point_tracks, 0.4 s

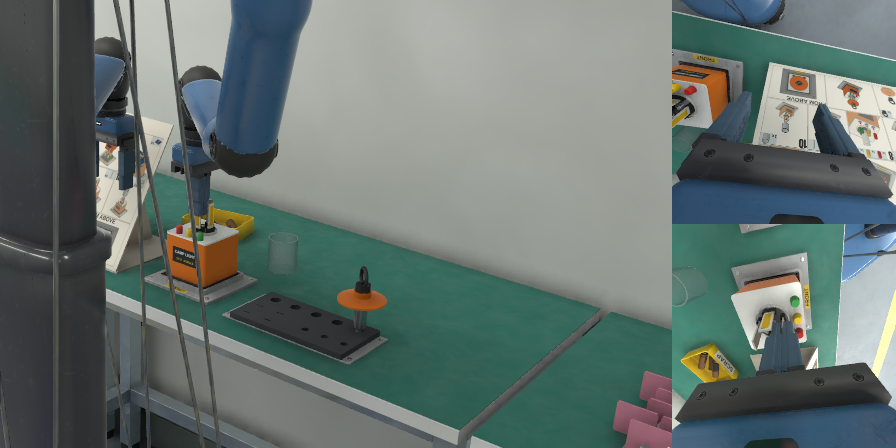R -251 -29 1824, -8 94 34, -56 24 -79, 2. L -423 -87 1867, -7 94 34, -82 -25 51, 79. Base. Camera 765, 7 -94 -34
0: (198.7, 143.2, 1.784)
1: (200.8, 205.4, 1.833)
2: (192.8, 208.2, 1.816)
10: (107.4, 113.3, 1.826)
11: (89.0, 170.1, 1.892)
12: (126.8, 182.3, 1.841)
base: (0.000, 0.000, 0.000)

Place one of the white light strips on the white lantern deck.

0: (199.2, 143.3, 1.784)
1: (204.0, 204.6, 1.839)
2: (190.5, 209.3, 1.810)
10: (107.7, 113.2, 1.827)
11: (89.3, 170.0, 1.894)
12: (127.0, 182.2, 1.843)
